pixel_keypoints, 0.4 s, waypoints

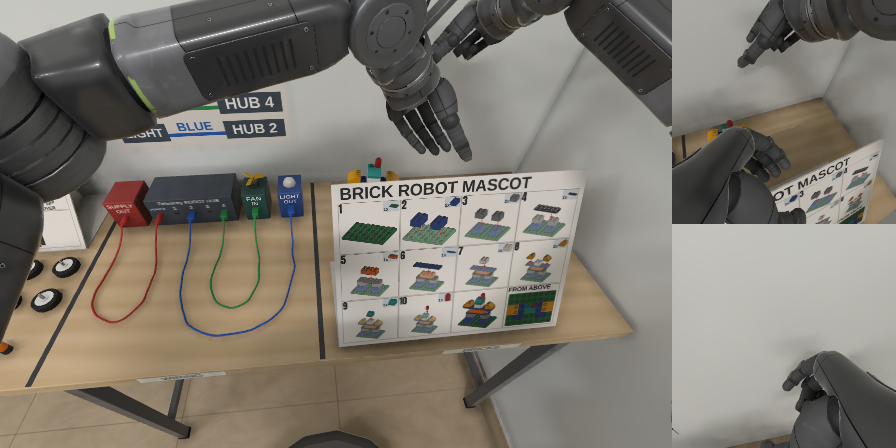R 171 -302 545, -61 34 72, 36 -69 63, 40, tips 15 9 124, 15 84 125, 6 44 74, -10 40 66, -22 39 60. L 168 -110 423, 60 70 39, -5 51 -86, 44, tips 15 -17 124, 21 -76 125, 4 -76 125, -12 -77 122, -28 -78 110. Base. Head -9 45. Camera 571, 1 -67 -74

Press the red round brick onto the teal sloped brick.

R660159501591254505597239498t501500500i500500500m500500500r500500500l500500500 L563268446616402448604380454t500500500i501499500m500500500l500500500 B500500500 E500500
